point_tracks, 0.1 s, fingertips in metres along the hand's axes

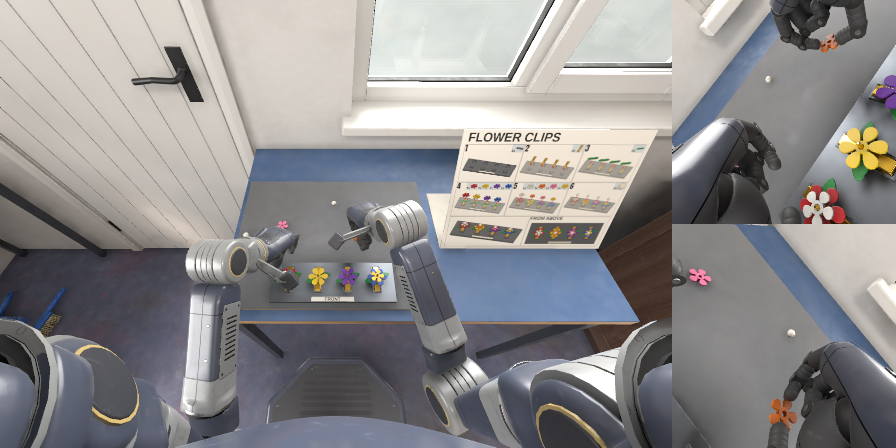R 53 31 664, 0 55 83, -34 -78 52, 12, tips 18 27 107, 17 65 108, 6 44 65, -10 41 59, -21 41 53. L -118 90 627, -1 56 83, -41 76 -51, 23, tips 17 -20 107, 17 -73 108, 7 -44 69, -10 -40 62, -22 -40 55. Base. Head 0 56. Camera 628, 0 -56 -83
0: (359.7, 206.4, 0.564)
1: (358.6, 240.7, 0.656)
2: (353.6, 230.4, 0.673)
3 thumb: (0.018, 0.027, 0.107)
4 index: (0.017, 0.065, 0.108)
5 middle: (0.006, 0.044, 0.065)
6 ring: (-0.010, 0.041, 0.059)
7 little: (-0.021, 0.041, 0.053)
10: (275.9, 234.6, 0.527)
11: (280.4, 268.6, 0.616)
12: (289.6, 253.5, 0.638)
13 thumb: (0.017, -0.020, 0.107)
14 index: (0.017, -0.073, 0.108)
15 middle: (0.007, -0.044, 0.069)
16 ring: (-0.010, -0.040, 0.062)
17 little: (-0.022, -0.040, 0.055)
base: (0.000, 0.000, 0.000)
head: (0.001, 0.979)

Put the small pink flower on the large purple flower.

0: (339.2, 223.2, 0.542)
1: (341.1, 253.7, 0.638)
2: (336.2, 247.7, 0.647)
3 thumb: (0.017, 0.030, 0.105)
4 index: (0.018, 0.060, 0.106)
5 middle: (0.007, 0.044, 0.065)
6 ring: (-0.010, 0.042, 0.058)
10: (272.4, 212.2, 0.556)
11: (277.1, 247.7, 0.645)
12: (286.8, 234.1, 0.667)
15 middle: (0.007, -0.043, 0.074)
16 ring: (-0.010, -0.040, 0.064)
17 little: (-0.021, -0.039, 0.058)
head: (0.002, 0.978)
